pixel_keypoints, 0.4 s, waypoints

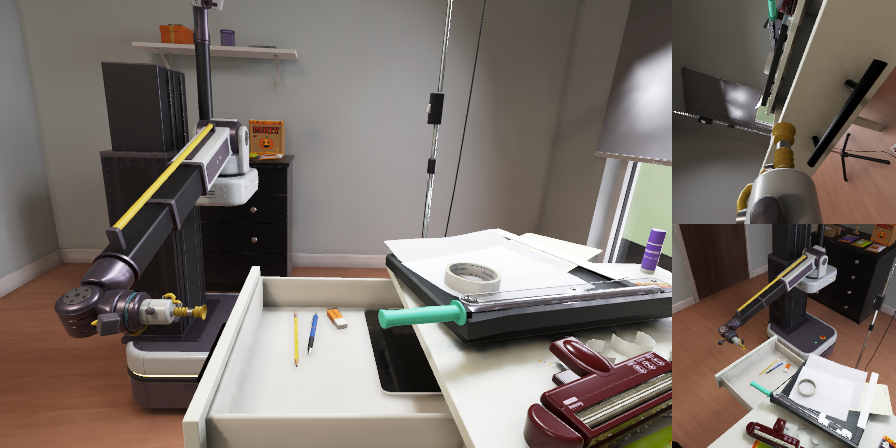R -218 146 614, 100 2 4, -1 96 -27, 40. Camera 401, 4 -96 -27

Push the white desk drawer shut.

R313653516387627516384682517
